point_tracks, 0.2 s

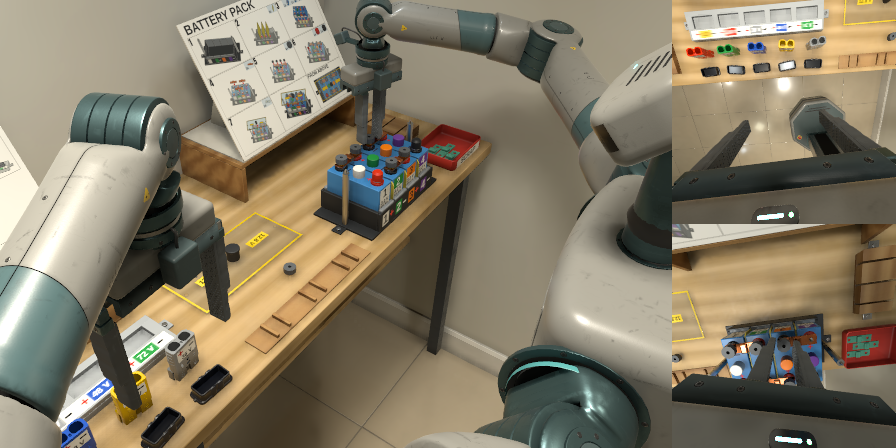R 72 -195 1329, 0 79 62, 79 -38 49, 31. L -171 134 655, 0 79 62, 53 -53 67, 128. Base. Camera 803, 0 -79 -62
0: (370.3, 82.3, 1.256)
1: (359.2, 137.1, 1.317)
2: (377.1, 129.8, 1.342)
10: (156.0, 264.8, 0.580)
11: (220.9, 305.5, 0.704)
12: (123.9, 397.3, 0.605)
base: (0.000, 0.000, 0.000)

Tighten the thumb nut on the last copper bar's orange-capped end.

0: (370.0, 82.2, 1.256)
1: (362.1, 138.5, 1.312)
2: (374.0, 128.5, 1.346)
10: (155.9, 265.0, 0.580)
11: (220.8, 305.5, 0.704)
12: (123.7, 397.4, 0.605)
